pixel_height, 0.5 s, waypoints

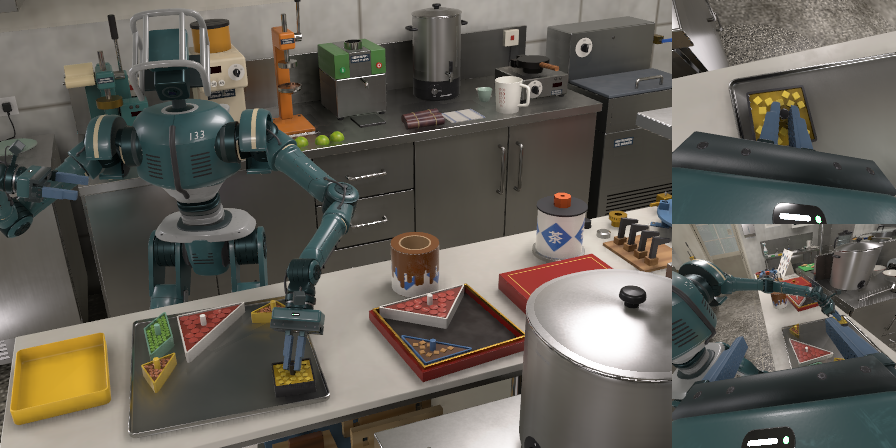R -639 623 1585, 97 24 9, 11 -10 -99, 110. L -150 957 1316, -15 72 -67, -98 0 22, 13. Base. Camera 1008, -2 43 90, 100 6 0

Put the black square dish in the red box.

L293343101500497500487
